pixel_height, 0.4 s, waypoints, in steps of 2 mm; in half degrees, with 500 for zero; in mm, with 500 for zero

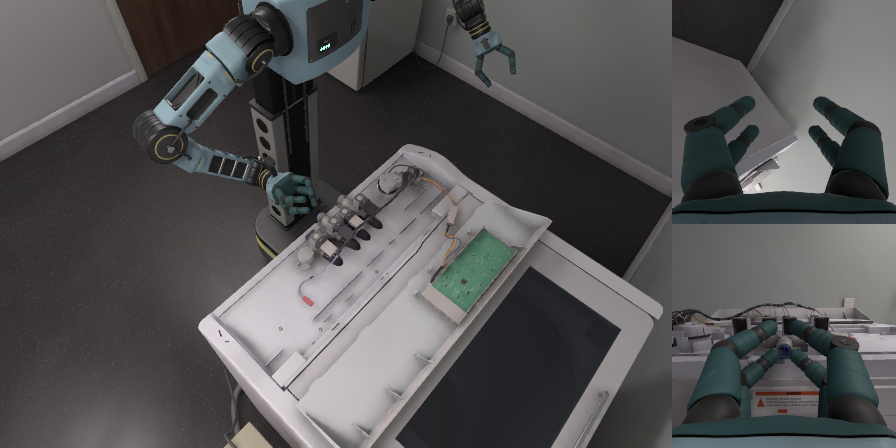R -52 886 630, 69 -31 -65, -68 0 -73, 12, tips 19 -14 131, 19 14 131, -19 14 131, -19 -13 131. L 522 885 1108, 51 65 -57, 81 -58 7, 60, tips 19 38 131, 19 -38 131, -19 -38 131, -19 38 131. Camera 1902, 2 84 54, 100 -2 0

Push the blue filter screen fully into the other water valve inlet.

R309202508504500504501t500500500i500500500m500500500r500500500 L499075508500500500501t500500500i500500500m500500500r500500500
